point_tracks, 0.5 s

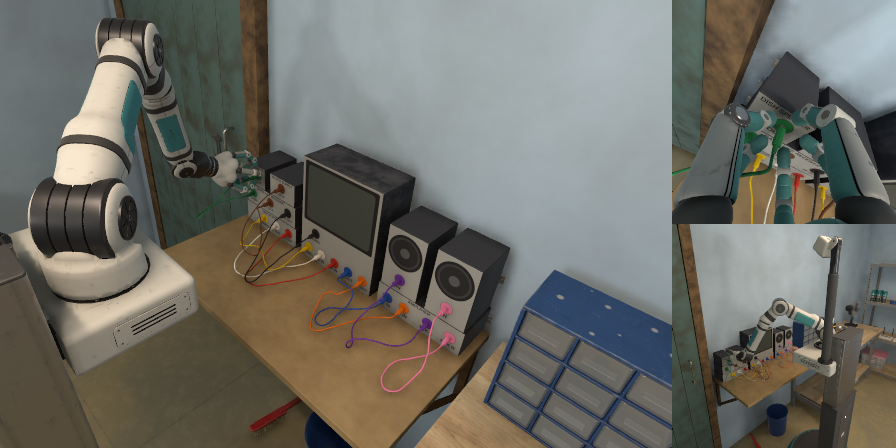R -270 -161 1383, 59 2 80, 59 67 -45, 41, tips 0 -28 146, 27 -9 146, 17 23 146, -17 23 147, -28 -9 147. Base. Camera 853, 7 -83 -55
0: (219.6, 167.5, 1.287)
1: (245.3, 166.3, 1.397)
2: (254.9, 178.3, 1.369)
3: (0.000, -0.028, 0.146)
4: (0.027, -0.009, 0.146)
5: (0.017, 0.023, 0.146)
6: (-0.017, 0.023, 0.147)
7: (-0.028, -0.009, 0.147)
base: (0.000, 0.000, 0.000)

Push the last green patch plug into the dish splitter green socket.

0: (220.2, 171.6, 1.294)
1: (247.3, 172.0, 1.400)
2: (253.7, 180.1, 1.381)
3: (0.000, -0.023, 0.144)
4: (0.019, -0.006, 0.143)
5: (0.012, 0.016, 0.143)
6: (-0.011, 0.016, 0.143)
7: (-0.019, -0.006, 0.143)
base: (0.000, 0.000, -0.001)
